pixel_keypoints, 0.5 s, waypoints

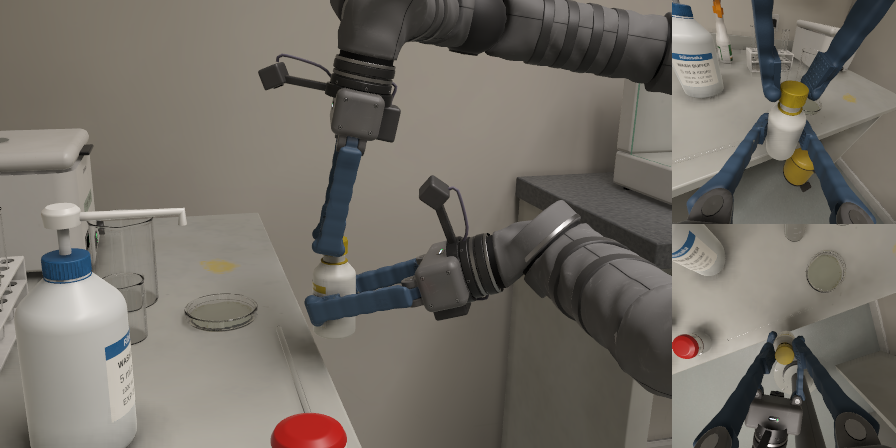R -7 13 795, -20 94 27, -2 -28 96, 28. L -8 86 818, -90 24 36, 30 -27 92, 41. Camera 384, 0 -96 -28

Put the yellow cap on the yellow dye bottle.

R515359501493526508492511494 L592577500499600495485624505
